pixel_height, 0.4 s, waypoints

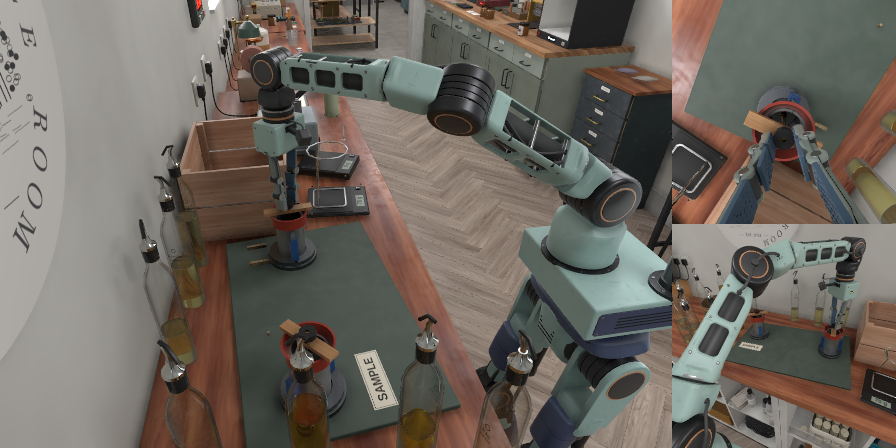R -126 517 885, 0 100 0, -56 0 -83, 26. Base. Camera 691, -2 56 83, 100 3 0

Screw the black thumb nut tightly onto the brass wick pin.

R286197173500603500474 B500500500
